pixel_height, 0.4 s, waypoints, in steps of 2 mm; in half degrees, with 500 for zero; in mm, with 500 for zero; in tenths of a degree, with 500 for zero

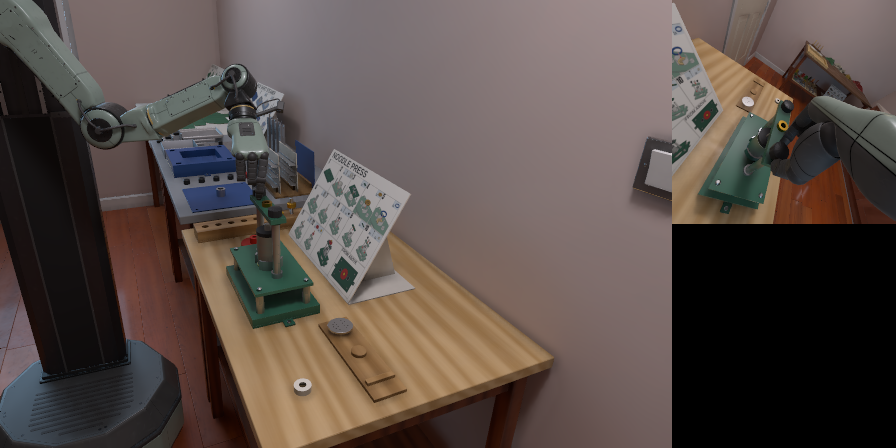R -177 385 1064, 0 100 0, 26 0 -96, 14, tips 19 32 149, 21 77 150, 8 54 76, -14 51 68. Base. Camera 1397, 1 40 91, 100 -3 0

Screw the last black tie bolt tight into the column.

R257188506500500500501t485500500i515500500m500499506r500499504 B500500500
